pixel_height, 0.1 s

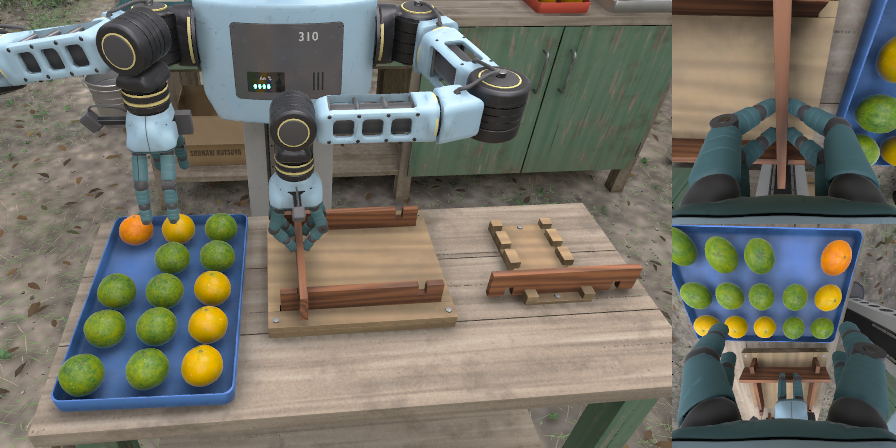R -238 489 653, 0 100 0, -10 0 100, 112, tips 19 -66 131, 19 66 131, -19 66 131, -19 -66 131. L -46 611 685, 2 100 0, -99 2 -11, 5, tips 19 9 131, 19 -13 131, -19 -13 131, -19 9 131. Base. Camera 692, 2 65 76, 100 -3 0

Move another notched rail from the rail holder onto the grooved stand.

R165186203 L297238075500500500495t500482491i500531481m500532481r500472482 B500500500
